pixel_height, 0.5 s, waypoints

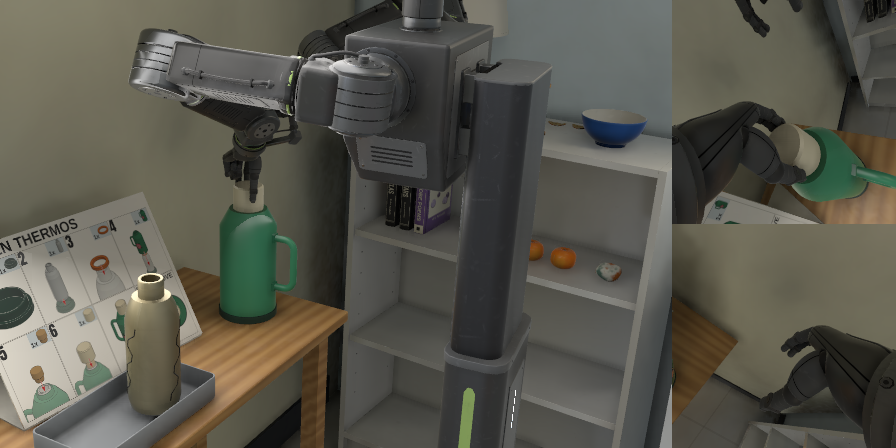R -106 485 1868, 1 100 0, -83 1 55, 68, tips 12 -1 105, 20 79 105, 5 80 105, -8 34 55, -18 33 50. L -153 564 1687, 0 100 0, 37 0 -93, 52, tips 12 -4 104, 20 -69 105, 5 -69 104, -9 -36 47, -18 -35 43. Base. Camera 828, 1 35 94, 100 -4 0

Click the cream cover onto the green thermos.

R277129343500500500499t500500500i500500500m500500500r500500500l500500500 L247190264500500500485t503463493i499518497m499517496r500500500l501501501 B500500500
